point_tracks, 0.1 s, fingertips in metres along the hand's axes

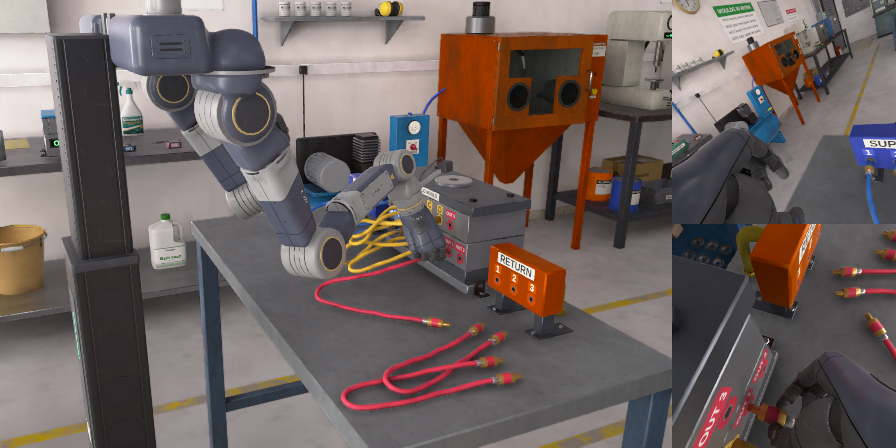R 223 66 1477, 22 52 82, 37 74 -57, 5, tips 14 32 124, 16 60 125, 7 45 63, -10 43 56, -22 42 51. L -147 -214 1829, 37 80 47, -36 59 -73, 19, tips 15 -23 124, 15 -71 126, 7 -44 74, -10 -41 66, -22 -39 59. Base. Camera 1445, 0 -95 -31
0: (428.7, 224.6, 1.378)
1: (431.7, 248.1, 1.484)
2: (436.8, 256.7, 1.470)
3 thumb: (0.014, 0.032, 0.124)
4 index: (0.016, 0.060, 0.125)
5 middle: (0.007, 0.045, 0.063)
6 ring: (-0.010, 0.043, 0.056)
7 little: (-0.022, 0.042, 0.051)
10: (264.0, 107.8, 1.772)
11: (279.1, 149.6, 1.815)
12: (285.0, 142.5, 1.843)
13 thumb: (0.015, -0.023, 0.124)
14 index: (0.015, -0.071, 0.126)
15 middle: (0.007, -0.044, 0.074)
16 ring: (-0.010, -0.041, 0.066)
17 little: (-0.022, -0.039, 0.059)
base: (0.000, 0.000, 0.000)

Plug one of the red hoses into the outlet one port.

0: (429.3, 224.1, 1.379)
1: (432.9, 248.4, 1.484)
2: (437.0, 255.2, 1.473)
3 thumb: (0.018, 0.048, 0.119)
4 index: (0.019, 0.043, 0.119)
7 little: (-0.021, 0.041, 0.052)
10: (264.3, 107.9, 1.773)
11: (279.3, 149.7, 1.815)
12: (285.2, 142.5, 1.844)
15 middle: (0.007, -0.044, 0.075)
17 little: (-0.022, -0.039, 0.060)
